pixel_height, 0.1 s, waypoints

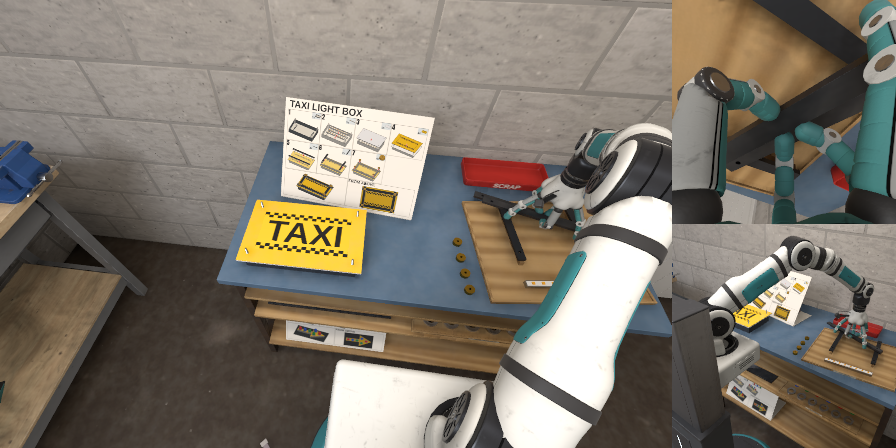R 580 727 563, 0 100 -1, 42 1 91, 21, tips 0 -20 132, 89 -29 145, 11 15 132, -10 15 133, -89 -29 145. Base. Head 8 53. Camera 796, 0 80 60, 100 0 0

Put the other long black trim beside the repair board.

R541219059501501499485t500504497i501500500m499496498r501494497l500500500 B500500500 E500500
